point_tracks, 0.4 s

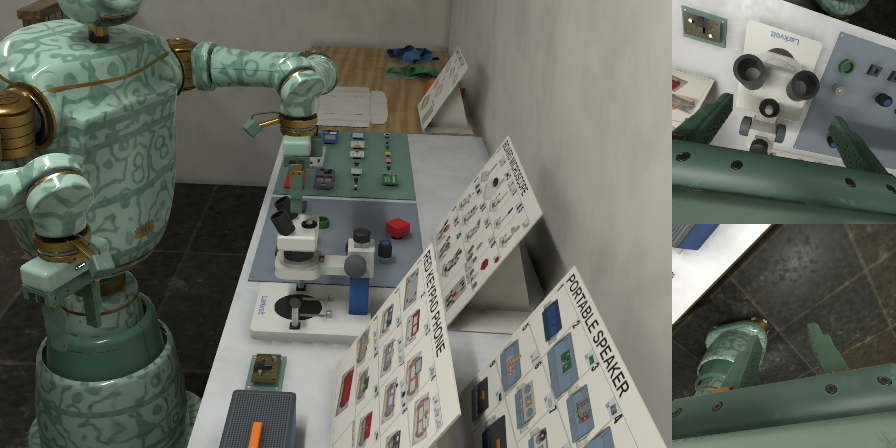R -354 144 1013, -3 90 44, -45 39 -80, 53. L -71 -59 1388, -2 90 44, 0 -44 90, 110. Base. Camera 826, 3 -90 -44
0: (63.9, 251.2, 0.959)
1: (94.8, 315.4, 1.042)
2: (55.7, 342.1, 0.983)
10: (297.0, 130.7, 1.335)
11: (298.5, 178.2, 1.446)
12: (295.3, 206.3, 1.330)
base: (0.000, 0.000, 0.000)

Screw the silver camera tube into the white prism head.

0: (64.2, 250.3, 0.960)
1: (95.2, 314.6, 1.043)
2: (55.8, 341.3, 0.984)
10: (305.6, 124.6, 1.423)
11: (295.3, 172.8, 1.518)
12: (315.4, 191.6, 1.437)
